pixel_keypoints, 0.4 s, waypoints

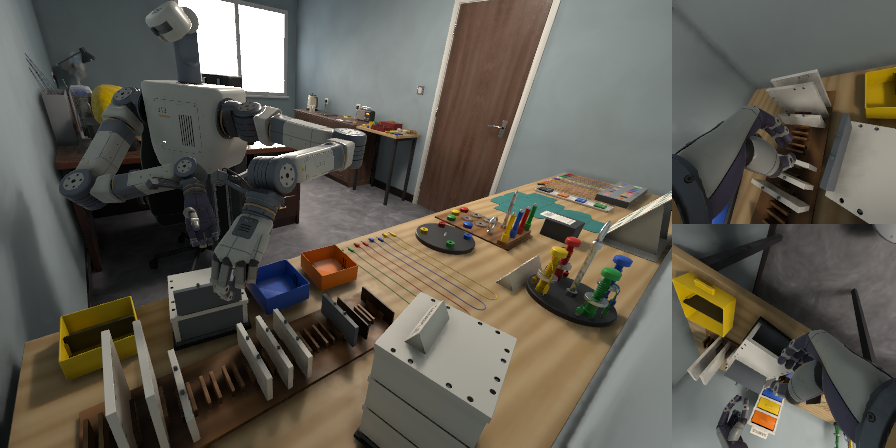R -355 27 769, 47 42 -78, -8 90 43, 27, tips 15 25 125, 21 68 126, 4 68 126, -12 68 122, -28 71 109. L -192 116 552, -17 90 40, 23 -35 91, 16, tips 15 -31 124, 23 -63 126, 7 -62 125, -10 -40 66, -21 -39 59. Base. Camera 1314, 8 -89 -44

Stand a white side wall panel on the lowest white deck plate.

R357486500360500498362528502t499500500i501500500m500500500r500500500l500500500 L407540461418617470398633474t500500500i499500500m500500500r500500500l500500500 B500500500
